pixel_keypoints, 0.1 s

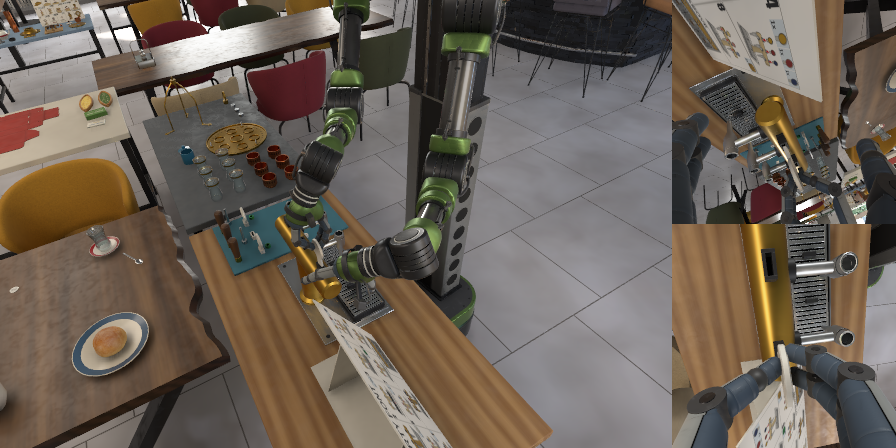R -53 49 1045, 17 68 72, 87 -45 22, 0, tips 0 -8 144, 12 8 146, -12 8 146. L 7 132 931, -29 39 87, -96 -13 -26, 126, tips 0 75 146, 12 -74 147, -12 -74 147. Base. Camera 1003, -8 -75 -66

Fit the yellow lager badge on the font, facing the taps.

R466480503474532503481526503t500519490i500481491m500481491 L520562500t500500499i500500500m500499500 B500500500
